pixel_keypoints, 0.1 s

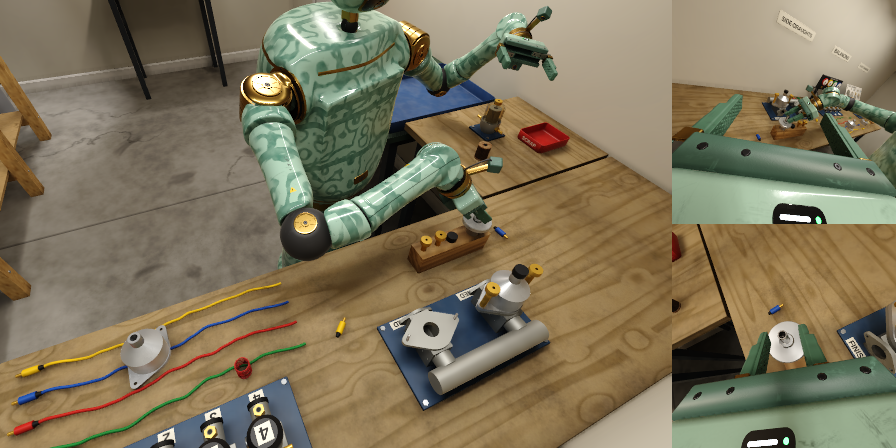R 334 -31 818, 67 41 62, 16 74 -65, 40. L 473 -379 868, -11 78 -62, -98 -20 -7, 110. Base. Camera 701, 3 -68 -74

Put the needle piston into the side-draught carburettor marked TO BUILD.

R620444506638467505649494505 L681234500 B500500500
